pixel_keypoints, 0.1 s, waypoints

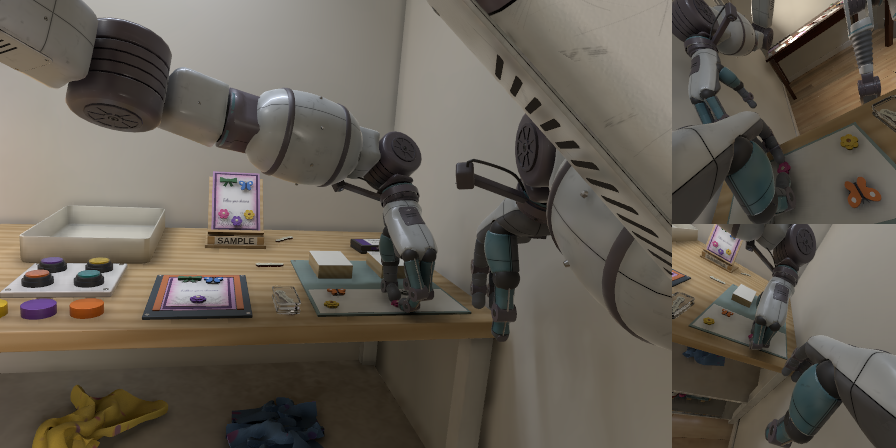R 207 113 670, -7 98 21, 9 -20 98, 79, tips 22 8 153, 30 108 154, 6 108 154. L 105 132 807, -6 98 18, -37 -19 91, 7, tips 24 -37 133, 27 -74 135, 9 -54 87. Base. Camera 279, 7 -98 -20

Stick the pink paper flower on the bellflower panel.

R667494499663649496647606502t500499500i500501500m500500500 L571504499561612496568618501t501498500i501503499m500500496 B500500500
